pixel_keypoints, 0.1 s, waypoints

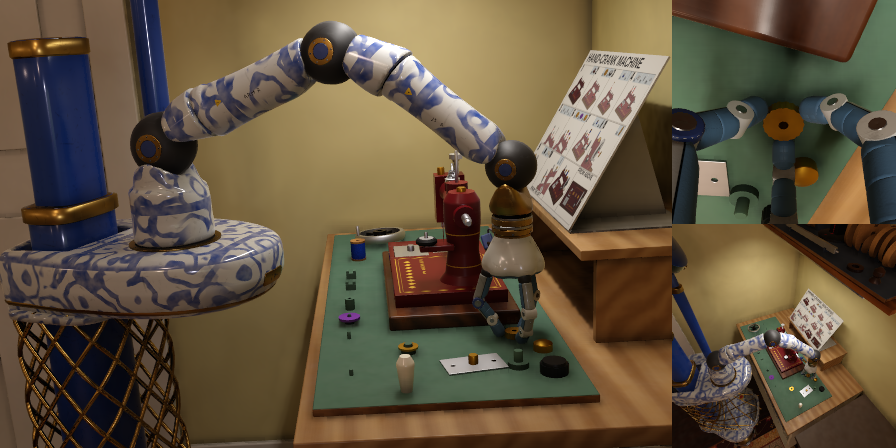R 272 159 1224, 7 97 23, 96 0 -29, 28, tips 0 -22 146, 18 11 147, -20 11 147. Base. Camera 482, -7 -97 -23

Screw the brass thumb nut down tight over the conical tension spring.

R673543502665655500686656503t500502499i495497498m507496497 B500499500
